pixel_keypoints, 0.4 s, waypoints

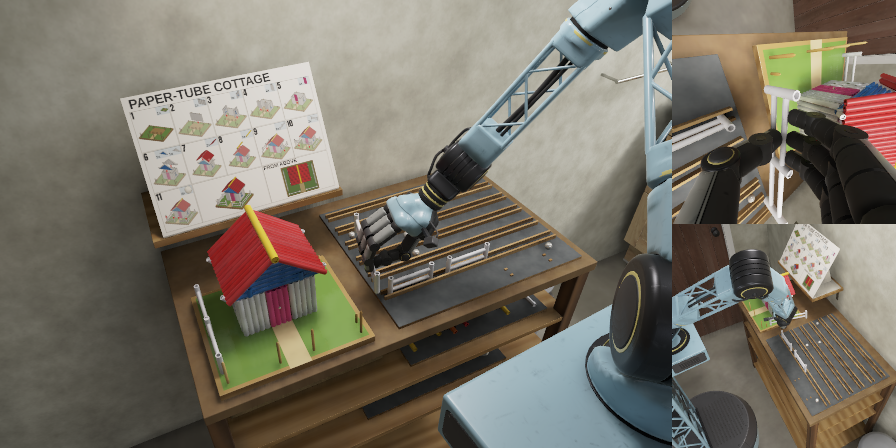R 83 73 1099, -61 68 39, -77 -41 -49, 3, tips 0 -14 176, 30 12 178, 0 12 177, -30 12 178. Base. Camera 870, -3 -79 -62

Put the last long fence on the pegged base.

R545509500515574487510571488t500511495i500493498m500494498r500493497 B500500500
